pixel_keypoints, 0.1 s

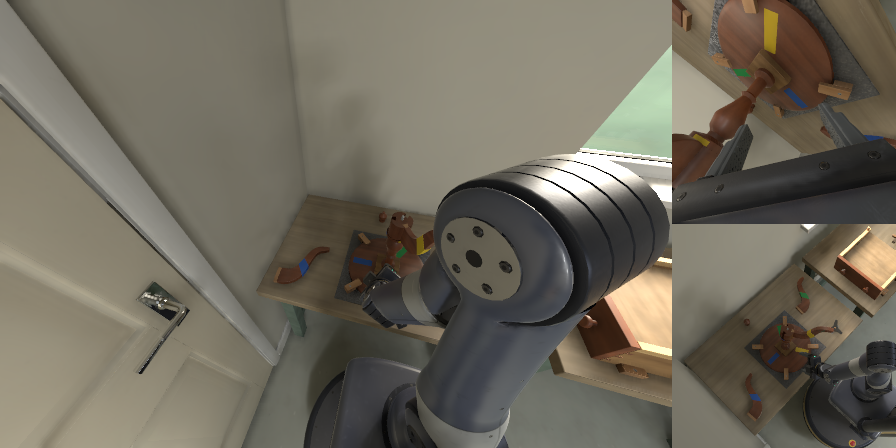R 127 165 676, 14 1 99, -63 78 8, 83. Base. Camera 786, 0 -67 -74

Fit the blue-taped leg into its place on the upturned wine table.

R543597501552561501530599501 B500501500
